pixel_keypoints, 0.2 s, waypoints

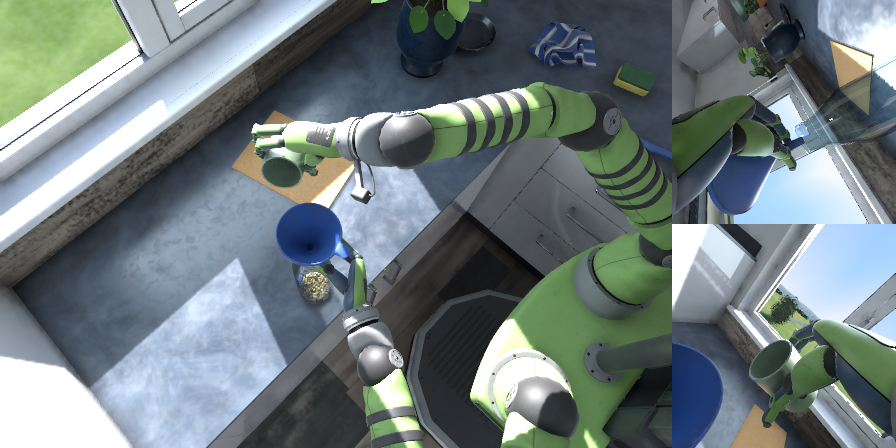R -84 -113 840, -38 13 92, -88 -35 -31, 81, tips 15 -10 144, 23 85 144, 6 88 144. L -60 52 895, -85 -48 21, -53 79 -31, 9, tips 15 -30 147, 23 -55 144, 6 -54 144. Camera 1138, 1 -37 -93

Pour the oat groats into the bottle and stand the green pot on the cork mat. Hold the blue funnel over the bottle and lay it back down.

R477355504475406498432373504t500507502i499493499m500497499 L521585463462543471468529467t501492499i498508497m499505498
